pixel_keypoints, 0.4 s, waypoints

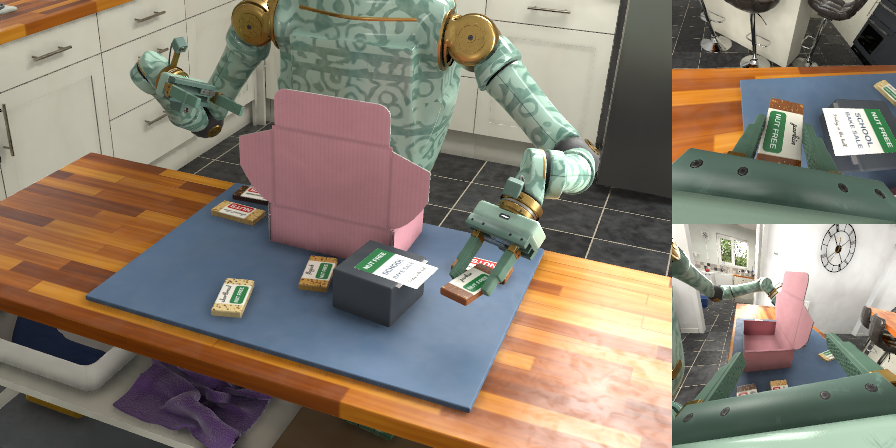R -234 -232 1620, 73 41 -55, -59 -2 -80, 110. L 210 85 1271, -57 80 -21, -70 -33 63, 50. Base. Camera 774, 1 -88 -47

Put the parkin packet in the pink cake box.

R343294500 L683403547621464582637490577 B500500500
